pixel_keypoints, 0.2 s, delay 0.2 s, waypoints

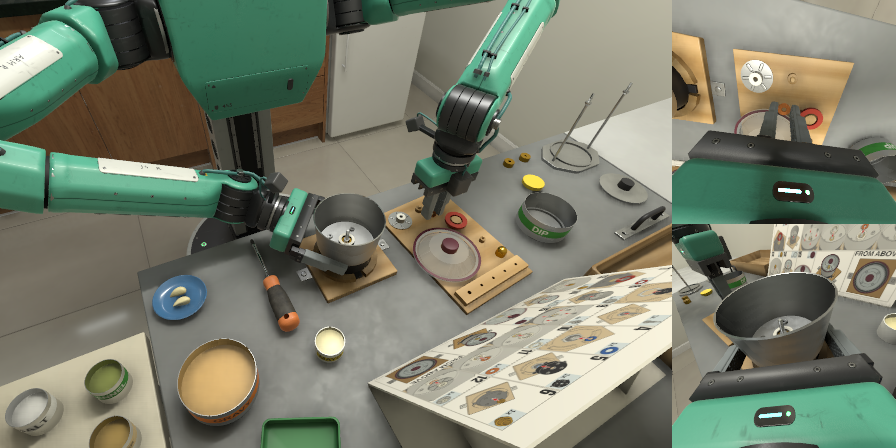R 18 31 650, 92 37 8, -23 72 -66, 105. L 187 -27 719, -6 68 73, 88 -31 35, 18. Base. Camera 550, 6 -67 -74

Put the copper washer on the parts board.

R445487502516491497501564506 L608424533598490527585498531 B500500500
